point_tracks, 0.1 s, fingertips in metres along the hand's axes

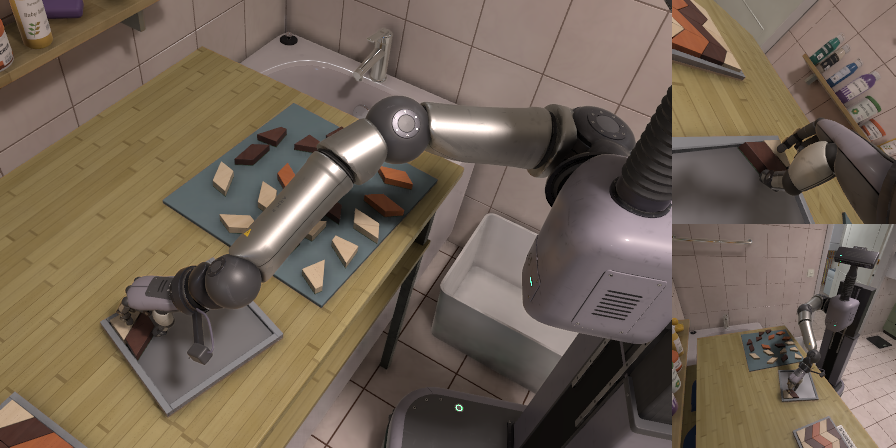R -279 145 893, -33 58 75, -92 -39 -11, 20, tips 14 16 105, 13 59 106, 6 38 52, -9 36 46. Base. Camera 1618, 8 -66 -75
0: (150.6, 281.2, 0.804)
1: (154.4, 328.4, 0.895)
2: (128.4, 318.2, 0.891)
3 thumb: (0.014, 0.016, 0.105)
4 index: (0.013, 0.059, 0.106)
5 middle: (0.006, 0.038, 0.052)
6 ring: (-0.009, 0.036, 0.046)
base: (0.000, 0.000, 0.000)

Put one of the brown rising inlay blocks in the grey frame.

0: (151.4, 274.0, 0.794)
1: (158.7, 323.7, 0.886)
2: (125.7, 310.5, 0.881)
3 thumb: (0.013, 0.010, 0.105)
4 index: (0.013, 0.069, 0.106)
5 middle: (0.006, 0.037, 0.058)
6 ring: (-0.009, 0.035, 0.050)
